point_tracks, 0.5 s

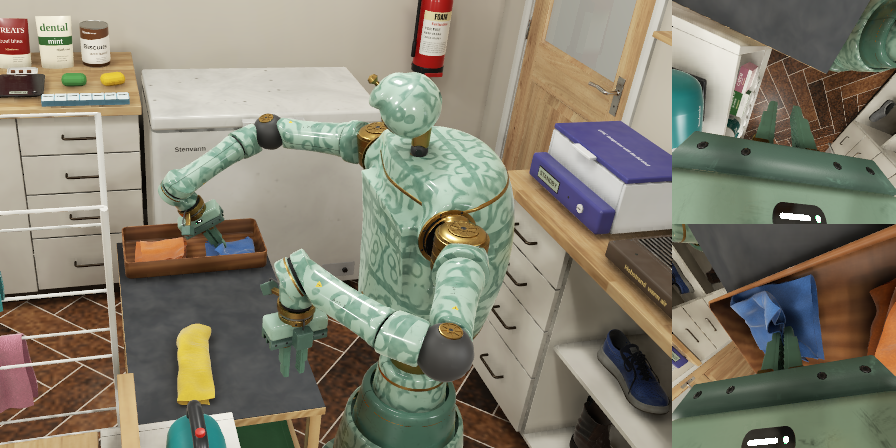R -306 54 2039, 43 69 58, -88 45 12, 3. L -82 268 1450, -8 86 50, 90 -16 41, 20. Base. Camera 1132, 8 -86 -50
0: (194.8, 211.7, 1.969)
1: (223.0, 241.5, 2.038)
2: (215.3, 245.5, 2.040)
10: (294.8, 314.9, 1.389)
11: (301.2, 363.6, 1.458)
12: (281.6, 368.7, 1.442)
base: (0.000, 0.000, 0.000)

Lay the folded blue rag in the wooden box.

0: (193.7, 213.3, 1.971)
1: (222.0, 242.8, 2.040)
2: (214.3, 246.8, 2.042)
10: (294.8, 315.1, 1.389)
11: (301.2, 363.8, 1.458)
12: (281.6, 368.8, 1.441)
